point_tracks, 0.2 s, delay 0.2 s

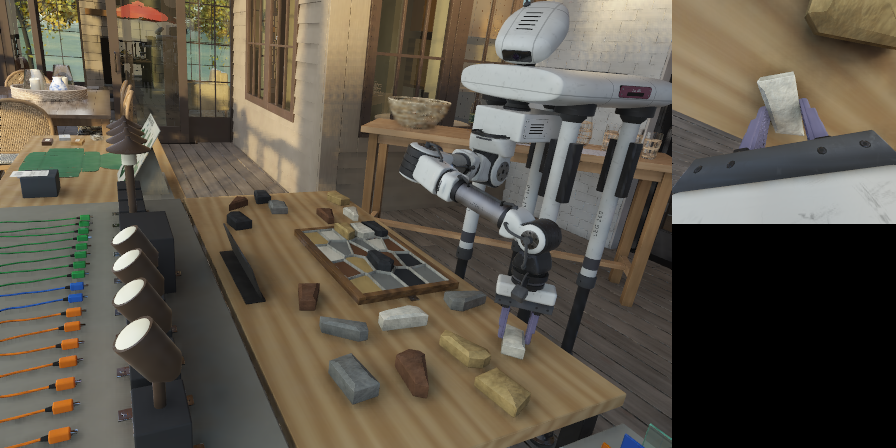R 379 234 995, -8 94 34, -94 -19 29, 42. Base. Camera 564, 8 -93 -35
0: (526.1, 282.8, 0.954)
1: (529.0, 337.0, 0.986)
2: (498.3, 329.5, 1.004)
base: (0.000, 0.000, 0.000)

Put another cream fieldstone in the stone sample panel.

0: (530.5, 261.8, 0.939)
1: (530.5, 316.9, 0.973)
2: (504.7, 310.9, 0.988)
